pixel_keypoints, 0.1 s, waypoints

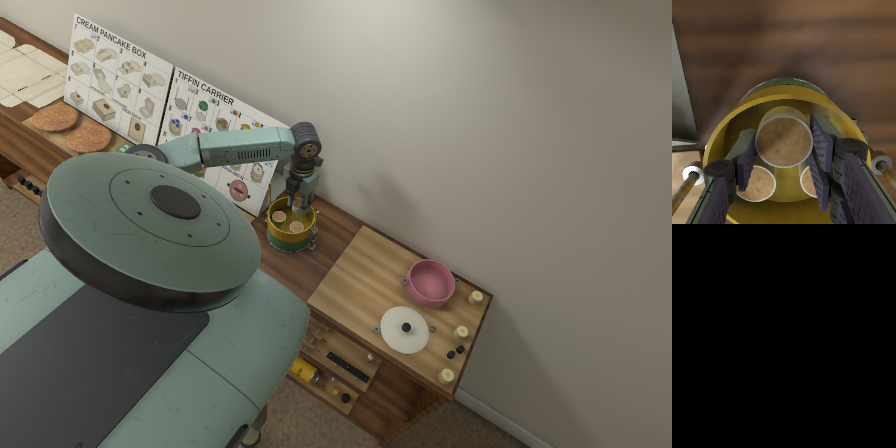R -110 -55 1188, -14 59 79, 80 54 -26, 39. Base. Camera 1037, 15 -59 -79

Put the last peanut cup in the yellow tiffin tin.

R464439521454473518467486520 B501500500
